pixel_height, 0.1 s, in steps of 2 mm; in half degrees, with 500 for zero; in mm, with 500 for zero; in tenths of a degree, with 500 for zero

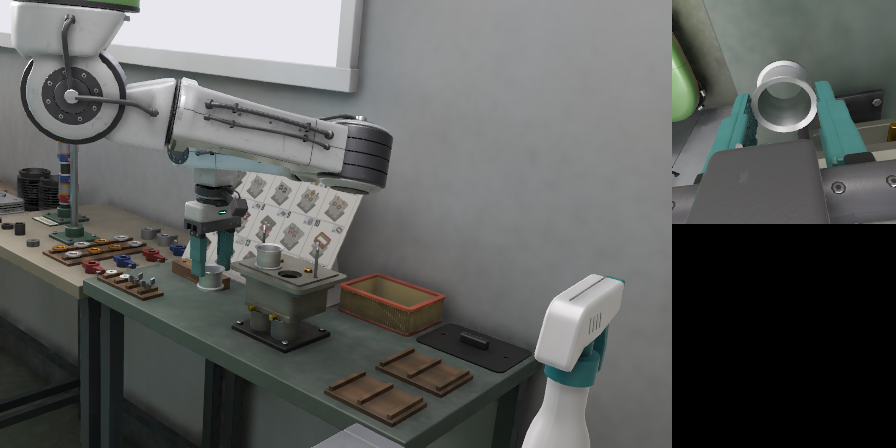R -197 401 1214, 0 100 0, 65 0 76, 49. Base. Camera 1306, 2 24 97, 100 -8 0

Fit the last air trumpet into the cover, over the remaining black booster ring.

R216239478500500500490 B500500500
